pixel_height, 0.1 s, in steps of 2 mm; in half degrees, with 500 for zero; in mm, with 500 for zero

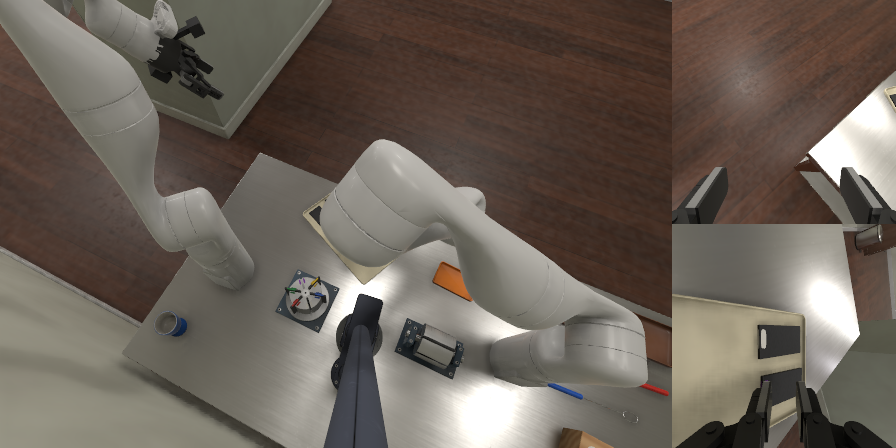R 31 744 380, -61 69 39, -45 -71 55, 20. L -287 577 635, 53 82 22, 41 -2 -91, 85. Camera 1644, 0 91 42, 100 0 0

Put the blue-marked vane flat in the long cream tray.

R348210454500500500500 L211080533
